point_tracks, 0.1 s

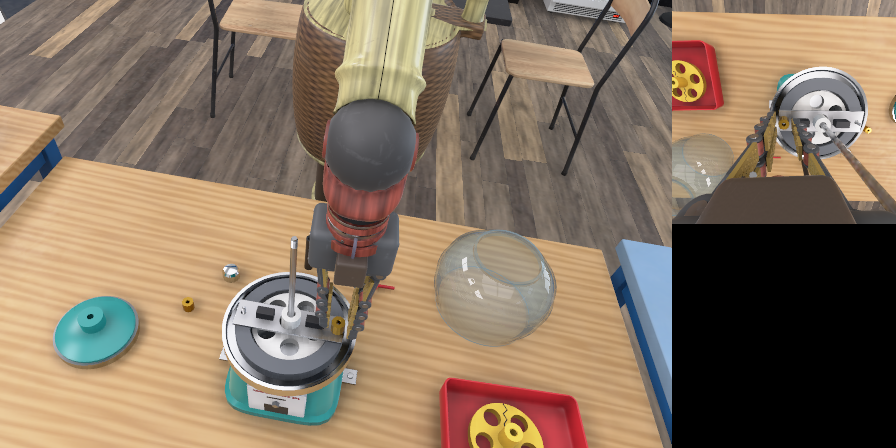R 5 120 623, -9 68 72, -99 -12 -1, 24. Base. Camera 1422, 9 -68 -73
0: (349.1, 256.3, 0.537)
1: (355.5, 316.3, 0.624)
2: (321.9, 312.1, 0.623)
base: (0.000, 0.000, 0.000)

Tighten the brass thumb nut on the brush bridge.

0: (348.7, 256.5, 0.538)
1: (353.6, 309.6, 0.632)
2: (323.0, 320.0, 0.616)
